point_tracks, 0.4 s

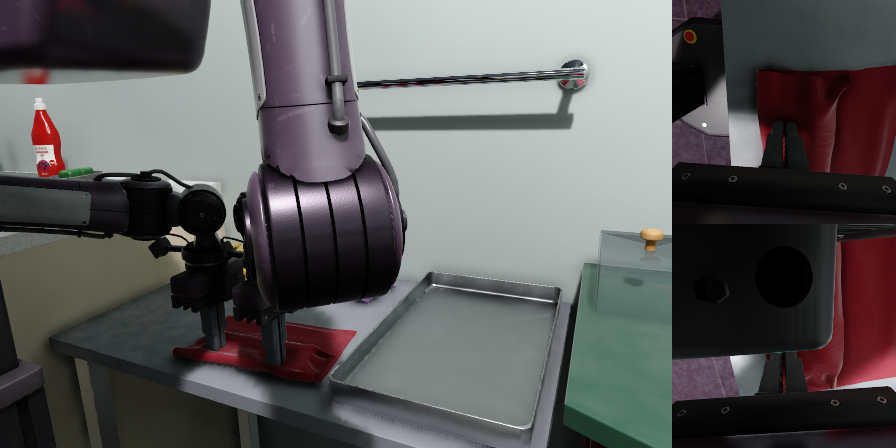R -87 189 722, 4 97 25, 47 -24 85, 3. L -186 180 772, 4 97 25, 47 -24 85, 2. Base. Camera 1104, -4 -97 -25
0: (268.4, 275.3, 0.692)
1: (270.1, 357.1, 0.712)
2: (279.2, 349.7, 0.732)
10: (206.7, 266.1, 0.742)
11: (219.7, 336.4, 0.781)
12: (210.0, 342.7, 0.762)
base: (0.000, 0.000, 0.000)

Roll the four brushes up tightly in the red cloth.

0: (263.9, 278.9, 0.683)
1: (265.0, 362.4, 0.701)
2: (275.7, 353.7, 0.724)
10: (201.7, 269.5, 0.733)
11: (215.6, 340.0, 0.773)
12: (203.9, 347.5, 0.751)
